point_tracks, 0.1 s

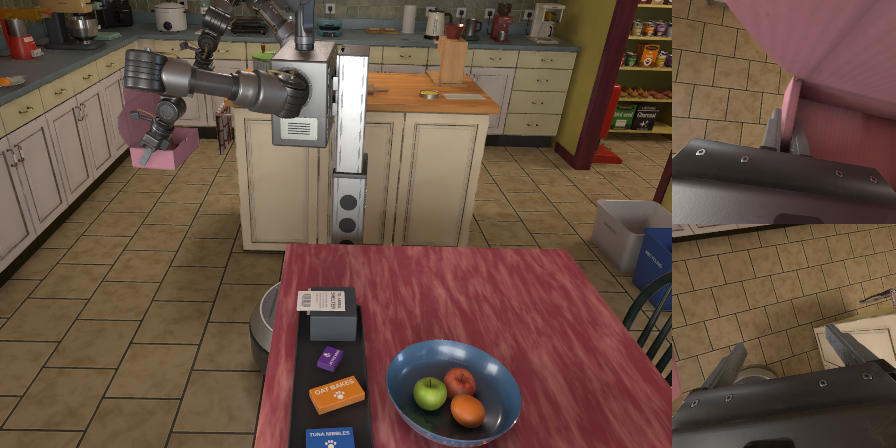R -546 -533 1959, -43 63 65, 8 -69 72, 110. L -614 -204 1624, -56 69 45, 10 -48 87, 9. Base. Camera 832, 3 -88 -48
0: (202.1, 59.5, 1.881)
1: (189.3, 93.9, 1.912)
2: (198.7, 77.4, 2.006)
10: (158.8, 130.4, 1.570)
11: (145.8, 157.8, 1.637)
12: (141.9, 161.1, 1.612)
base: (0.000, 0.000, 0.000)

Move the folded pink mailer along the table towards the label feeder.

0: (201.8, 59.7, 1.881)
1: (189.0, 94.1, 1.912)
2: (198.4, 77.5, 2.006)
10: (158.5, 130.6, 1.568)
11: (144.9, 158.5, 1.632)
12: (142.2, 160.8, 1.614)
base: (0.037, 0.001, 0.083)
